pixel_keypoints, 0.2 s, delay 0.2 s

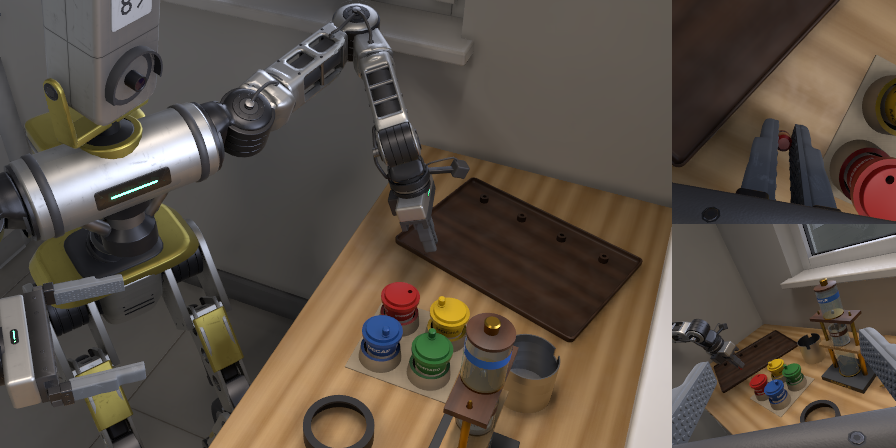R -231 111 849, 93 -19 32, 35 71 -61, 110. L 166 31 1385, 31 76 57, -19 64 -75, 10. Base. Camera 1025, 0 -76 -65

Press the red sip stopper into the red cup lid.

R170691500 L551476451567567452571555446 B500500500
